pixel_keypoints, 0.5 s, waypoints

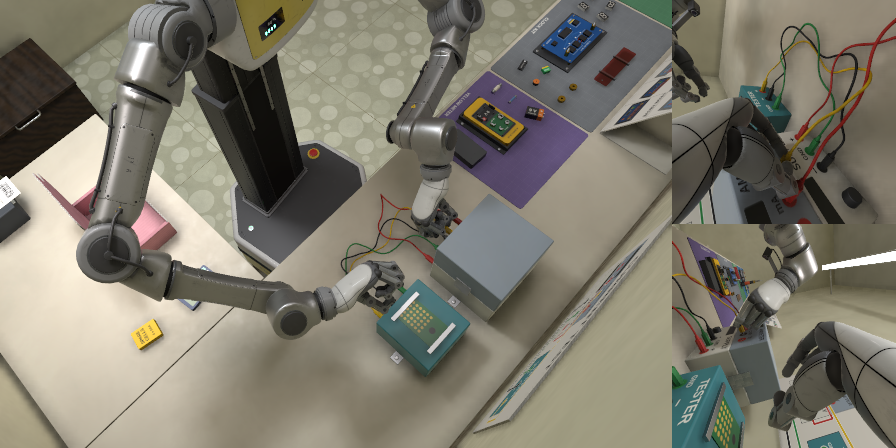R 126 140 1083, 83 35 43, 45 -88 -15, 10, tips 17 32 122, 18 70 124, 7 47 80, -11 43 71. L 250 10 1212, 61 55 56, 66 -75 2, 0, tips 18 -39 122, 19 -62 123, 7 -47 70, -11 -45 61. Camera 1234, -7 -42 -91

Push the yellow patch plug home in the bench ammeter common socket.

R512573500t500500500i500500500m500500499r500500500 L585466494615506494610516494t503475488i505522487m500500498r500499499
